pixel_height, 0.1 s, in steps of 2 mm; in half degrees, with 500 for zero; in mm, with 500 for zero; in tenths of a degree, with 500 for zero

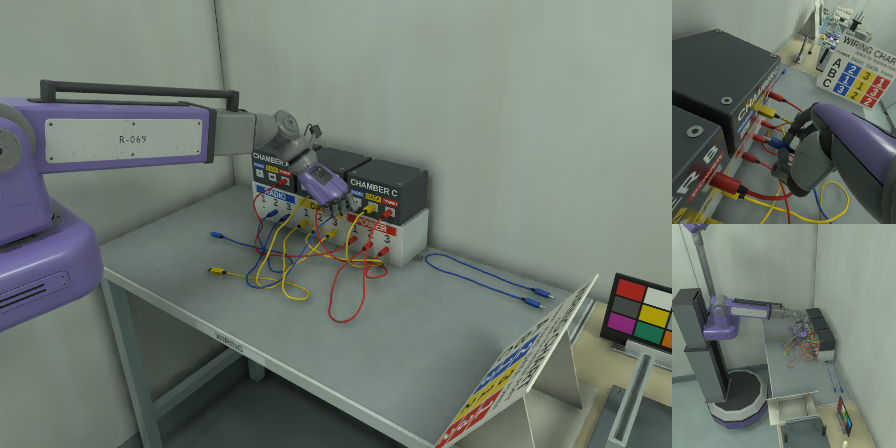R -2 535 1086, 14 95 29, 76 9 -64, 0, tips 18 36 104, 20 58 104, 7 33 70, -8 29 64, -17 31 57. Base. Camera 1423, -1 46 89, 100 2 0

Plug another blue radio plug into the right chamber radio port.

R342213442502493499500t500506496i500492496m500500500r500500498l501500501 B500500500
